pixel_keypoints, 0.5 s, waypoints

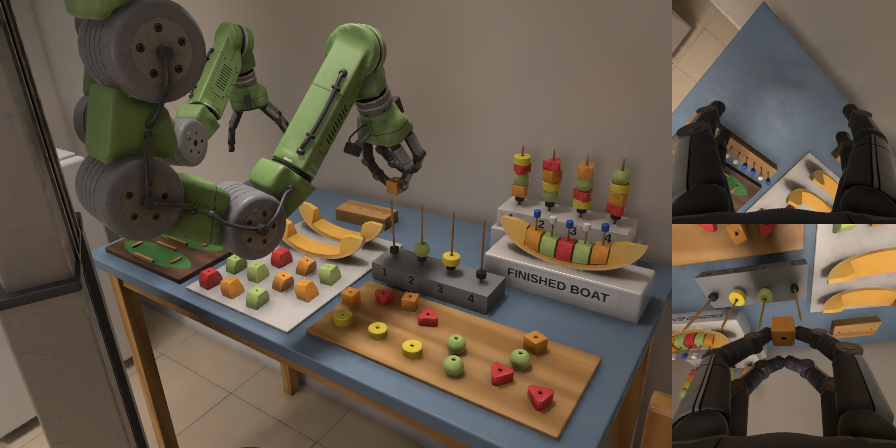R 116 -88 1022, 34 69 64, -73 -24 64, 20, tips 18 -18 146, 18 18 146, -18 7 142, -18 -7 142. L -194 -219 1455, 16 80 58, 98 -19 -1, 126, tips 18 74 147, 18 -74 147, -18 -74 147, -18 74 147. Base. Camera 583, -8 -90 -43

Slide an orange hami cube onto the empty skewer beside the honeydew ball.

R539336526563416530551412520t500511496i500485495m500498498r500502498 L412306500 B500500500
